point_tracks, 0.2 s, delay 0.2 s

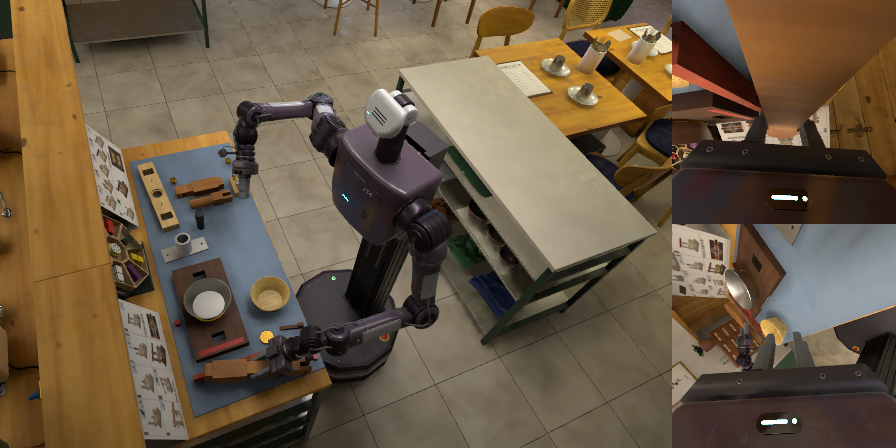R -320 -99 1645, -5 99 12, 19 -11 98, 25. L -246 439 1435, -84 48 26, 19 70 -68, 40. Base. Camera 1490, 13 -60 -79
0: (243.9, 159.8, 1.630)
1: (240.6, 194.9, 1.623)
2: (245.4, 194.3, 1.667)
10: (285.9, 351.4, 1.404)
11: (254.7, 376.9, 1.415)
12: (253.2, 358.9, 1.456)
base: (0.000, 0.000, 0.000)

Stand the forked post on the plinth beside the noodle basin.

0: (243.9, 159.8, 1.630)
1: (240.5, 194.9, 1.623)
2: (245.4, 194.3, 1.667)
10: (289.4, 356.2, 1.393)
11: (250.3, 369.5, 1.396)
12: (254.5, 358.1, 1.441)
